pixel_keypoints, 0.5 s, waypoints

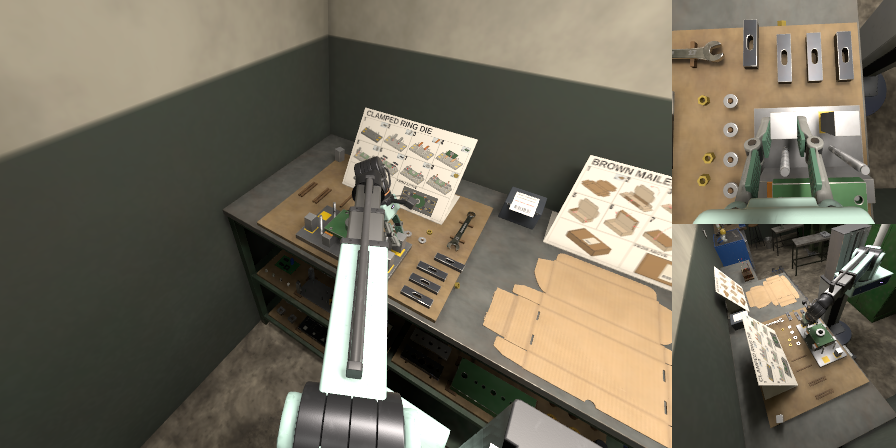R 189 42 965, 42 82 39, -57 57 -59, 29. Base. Camera 792, 0 -72 -70

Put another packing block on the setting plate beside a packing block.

R546473507563516502557527509
